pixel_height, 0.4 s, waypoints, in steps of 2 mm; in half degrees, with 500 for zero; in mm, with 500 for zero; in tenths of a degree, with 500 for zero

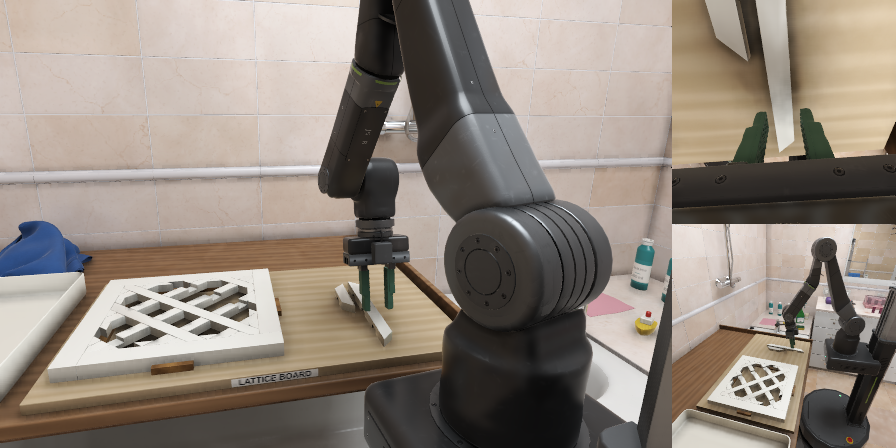R 77 338 716, 5 98 -20, 98 0 22, 32. Base. Camera 1201, 0 26 97, 100 -1 0

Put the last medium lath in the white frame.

R373308422519500505500 B500500500
